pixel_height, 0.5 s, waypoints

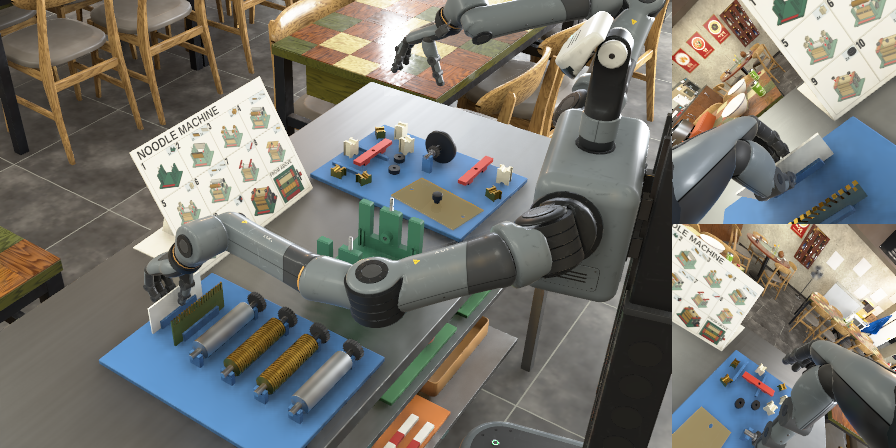R 187 870 1778, 0 100 0, -76 0 65, 96, tips 17 -13 122, 29 106 123, 6 107 125, -18 107 121. L -318 1114 1288, 0 100 0, 82 0 -57, 11, tips 17 -33 123, 25 -61 124, 6 -60 124, -14 -58 121. Base. Camera 1172, 0 59 81, 100 0 0

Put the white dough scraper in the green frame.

R418072303t500500500 L175295059500500500490t500496500i500508500m500509500r500506500 B500500500
